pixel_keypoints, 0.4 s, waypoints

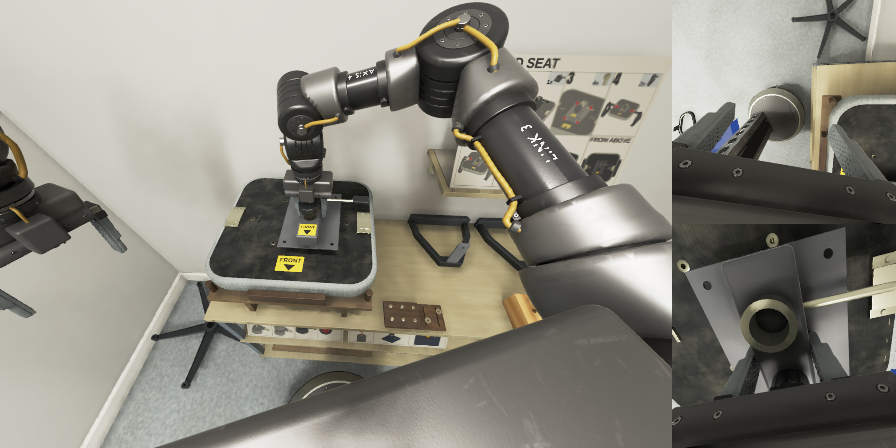R -65 -34 607, 0 64 77, 100 5 -4, 54. L -388 72 333, -9 74 66, 33 -61 72, 110. Base. Head -15 50. Camera 754, 0 -64 -77

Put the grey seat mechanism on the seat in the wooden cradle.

R463425530457476525480477525 L167477496285527497180630497
